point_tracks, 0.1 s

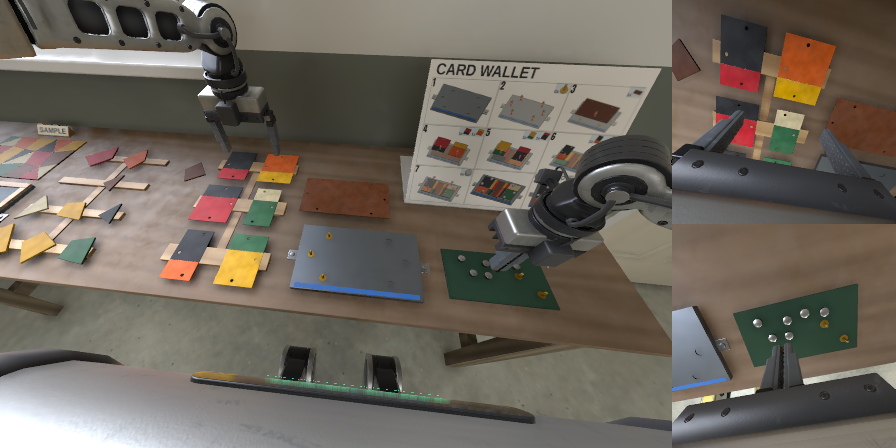R 296 70 403, 0 59 81, 99 9 -6, 3. L -192 -174 509, 0 59 81, 99 9 -7, 106. Base. Head 5 54. Camera 433, 0 -59 -81
0: (551.8, 222.3, 0.306)
1: (492.9, 261.2, 0.404)
2: (506.4, 262.5, 0.402)
10: (230.3, 90.0, 0.412)
11: (277.3, 148.4, 0.504)
12: (223.5, 144.7, 0.513)
base: (0.000, 0.000, 0.000)
head: (0.095, 0.943)

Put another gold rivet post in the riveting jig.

0: (510.2, 210.0, 0.319)
1: (463.6, 250.5, 0.416)
2: (474.9, 251.6, 0.415)
10: (230.1, 89.9, 0.412)
11: (277.3, 148.3, 0.504)
12: (223.5, 144.7, 0.513)
head: (0.093, 0.942)
